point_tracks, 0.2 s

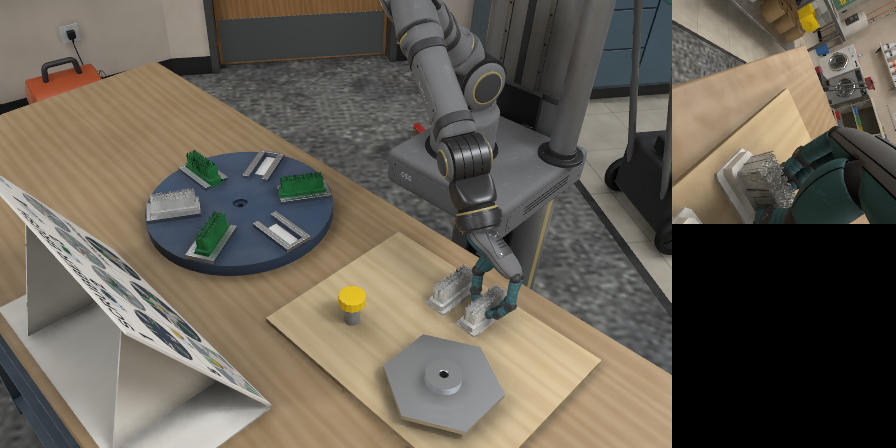R 219 118 946, -23 87 43, 69 46 -56, 17, tips 13 22 104, 17 51 105, 4 51 105. Base. Camera 726, 0 -77 -63
0: (514.8, 232.9, 0.895)
1: (475.6, 298.0, 0.957)
2: (496.2, 311.3, 0.936)
3: (0.013, 0.022, 0.104)
4: (0.017, 0.051, 0.105)
5: (0.004, 0.051, 0.105)
base: (0.000, 0.000, 0.000)

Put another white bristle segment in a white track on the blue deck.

0: (514.8, 232.9, 0.895)
1: (479.7, 300.6, 0.953)
2: (492.0, 308.6, 0.940)
3: (0.018, 0.060, 0.085)
4: (0.017, 0.026, 0.093)
5: (0.004, 0.038, 0.099)
